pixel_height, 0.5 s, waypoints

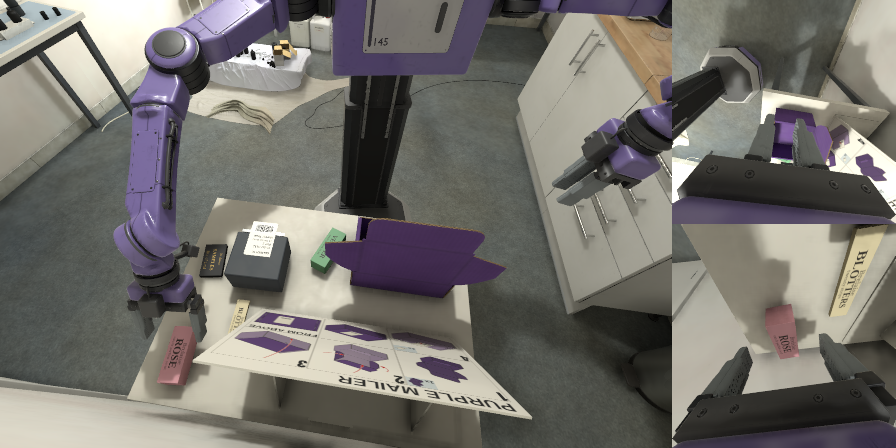R -305 620 150, -3 87 -50, 100 0 -5, 94. L 422 427 351, -21 98 3, -15 0 -99, 28. Base. Camera 693, 1 84 54, 100 -2 0

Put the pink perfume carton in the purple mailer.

R176344041 L565190266 B500500500
